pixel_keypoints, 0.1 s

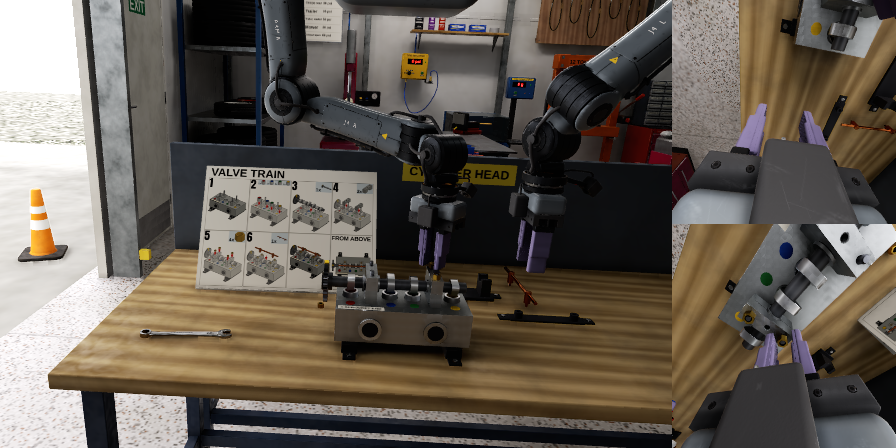R 188 71 990, -4 96 29, -75 -22 62, 22. L 338 62 881, -5 96 29, 5 -28 96, 46. Base. Camera 495, 4 -96 -28

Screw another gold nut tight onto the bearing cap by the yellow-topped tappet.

R602463500606557498585547500 L704451500 B500500500
